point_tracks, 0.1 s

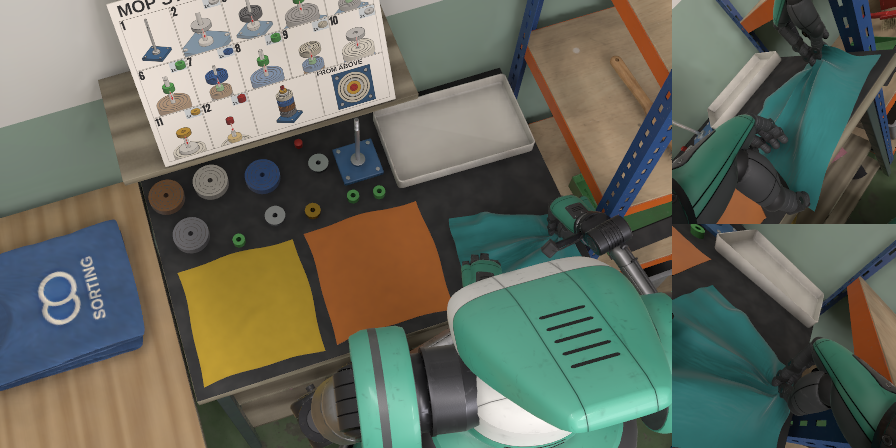R 449 14 1801, 4 41 91, -31 -86 40, 0, tips 11 46 121, 22 51 126, 4 58 125, -13 48 122, -28 49 109. L 303 131 1786, 6 32 95, -12 94 -31, 71, tips 19 1 124, 21 -85 125, 4 -85 126, -12 -85 122, -28 -87 109. Base. Camera 1709, -4 -41 -91
0: (567.1, 205.0, 1.692)
1: (557.3, 234.3, 1.797)
2: (553.2, 225.9, 1.805)
3: (0.011, 0.046, 0.121)
4: (0.022, 0.051, 0.126)
5: (0.004, 0.058, 0.125)
6: (-0.013, 0.048, 0.122)
7: (-0.028, 0.049, 0.109)
10: (491.6, 272.4, 1.672)
11: (483.4, 309.9, 1.772)
12: (486.6, 266.6, 1.800)
13: (0.019, 0.001, 0.124)
14: (0.021, -0.085, 0.125)
15: (0.004, -0.085, 0.126)
16: (-0.012, -0.085, 0.122)
17: (-0.028, -0.087, 0.109)
base: (0.000, 0.000, 0.000)

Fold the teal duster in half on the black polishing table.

0: (567.1, 204.9, 1.692)
1: (557.3, 234.3, 1.797)
2: (553.2, 225.8, 1.805)
3: (0.019, 0.072, 0.106)
4: (0.018, 0.027, 0.114)
5: (0.004, 0.047, 0.121)
10: (491.5, 272.5, 1.672)
11: (483.6, 305.5, 1.775)
12: (486.2, 270.6, 1.797)
13: (0.016, -0.008, 0.125)
14: (0.022, -0.084, 0.125)
15: (0.004, -0.085, 0.125)
17: (-0.027, -0.087, 0.109)
